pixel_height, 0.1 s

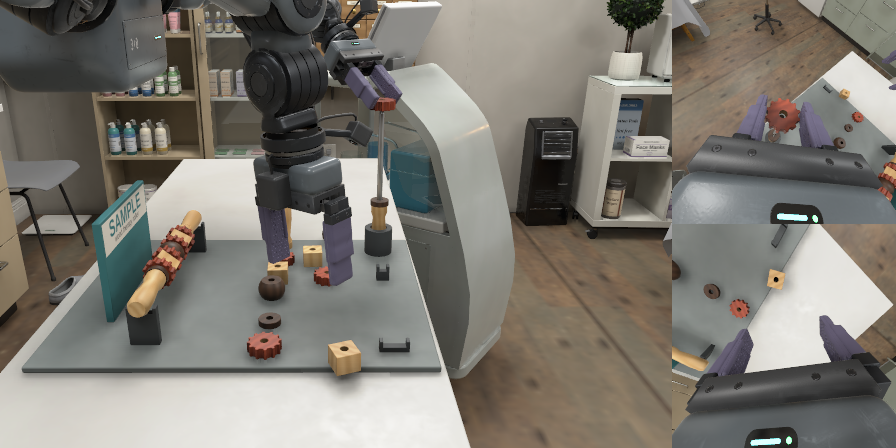R -33 291 635, 9 100 0, 72 -7 -69, 94. L 81 172 1056, 52 60 -61, -76 0 -65, 46. Camera 476, 0 36 93, 100 0 0

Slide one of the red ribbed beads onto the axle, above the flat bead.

R307259185 L381100297500500500490
